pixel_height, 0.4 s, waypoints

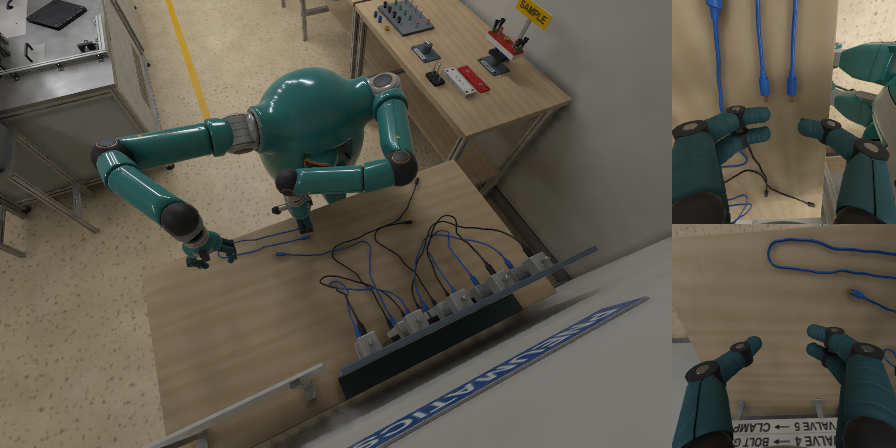R -316 798 305, 0 100 -1, 92 0 40, 50, tips 0 -34 146, 12 33 147, -12 33 147. L -83 904 489, 14 99 3, -20 0 98, 26, tips 0 22 129, 12 -21 131, -12 -21 131. Base. Camera 974, 2 88 47, 100 -2 0

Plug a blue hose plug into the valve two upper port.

R216260176500500500501t500500500i500500500m500500500 L302222034500495501500t500500500i500499500m500500500 B500500500
